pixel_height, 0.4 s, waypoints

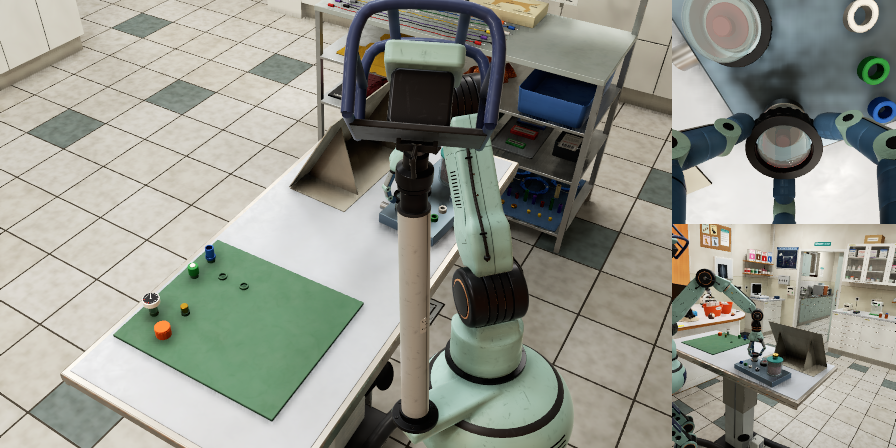R 178 1139 1472, 1 100 -1, -3 -1 -100, 50, tips 0 -33 146, 29 16 146, -29 17 146. Base. Camera 1225, 0 64 76, 100 0 0

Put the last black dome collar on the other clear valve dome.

R403196077500500500486t500512496i485491495m515491494 B500500500
